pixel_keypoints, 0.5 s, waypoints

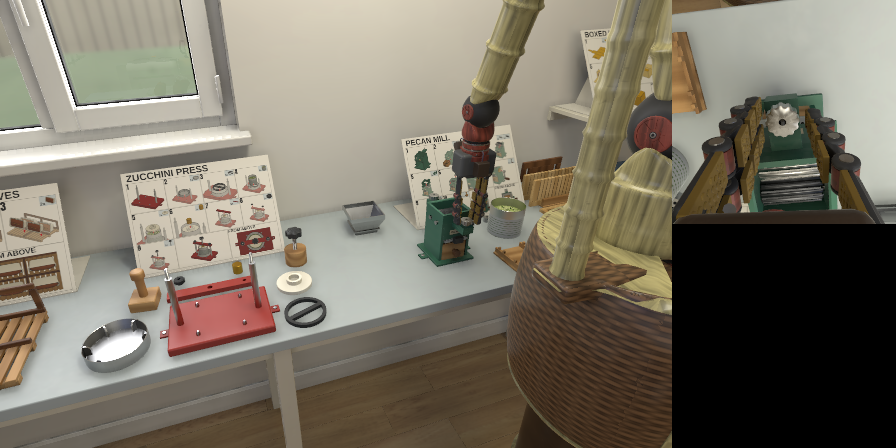R 344 -22 1104, 3 87 49, -97 14 -19, 38. Base. Camera 690, -4 -88 -48

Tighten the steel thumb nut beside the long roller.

R634423500635485498622487501 B500500500
